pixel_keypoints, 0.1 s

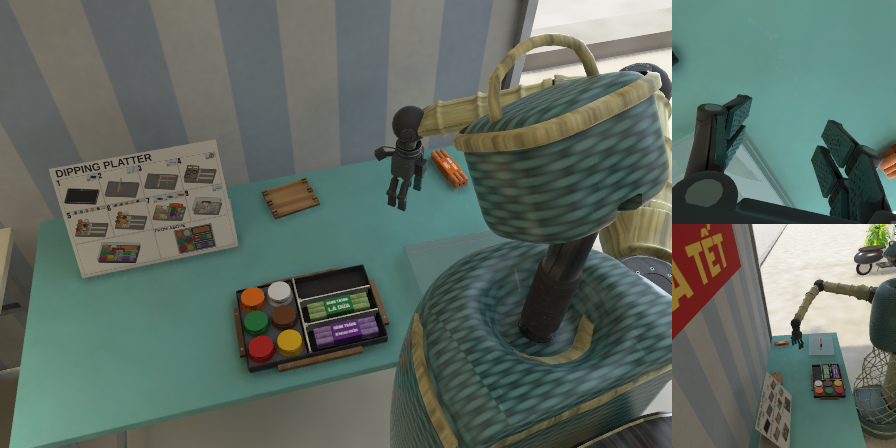R 183 -81 1560, 3 67 74, 54 -64 56, 75. Base. Camera 2039, -3 -67 -74

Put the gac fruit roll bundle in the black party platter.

R582382524568446525589418521 B500500500
